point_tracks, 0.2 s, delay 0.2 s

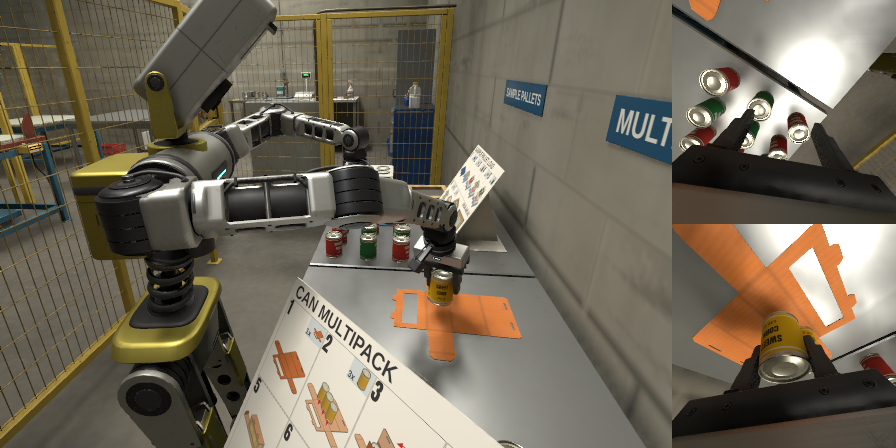R 252 142 925, 21 77 60, -82 -20 54, 53. L 57 -38 1143, 2 93 37, -98 9 -16, 79. Base. Camera 563, -2 -93 -37
0: (439.6, 245.7, 0.852)
1: (457.6, 287.8, 0.905)
2: (427.4, 278.9, 0.945)
10: (354.3, 169.4, 1.099)
11: (337.8, 211.3, 1.135)
12: (371.1, 208.4, 1.152)
base: (0.000, 0.000, 0.000)

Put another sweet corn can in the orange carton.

0: (438.5, 251.4, 0.868)
1: (453.6, 291.1, 0.926)
2: (427.6, 283.9, 0.958)
10: (354.3, 169.4, 1.098)
11: (337.8, 211.3, 1.135)
12: (371.1, 208.3, 1.151)
